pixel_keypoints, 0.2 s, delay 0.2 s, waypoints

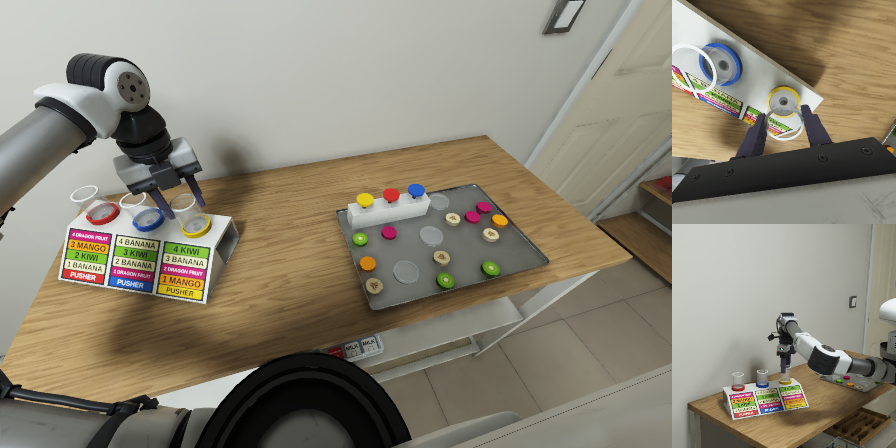R -294 -36 514, 0 65 76, 81 -45 39, 47. Base. Head -15 49. Camera 505, 0 -66 -75

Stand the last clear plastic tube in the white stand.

R317396507333483509365464503
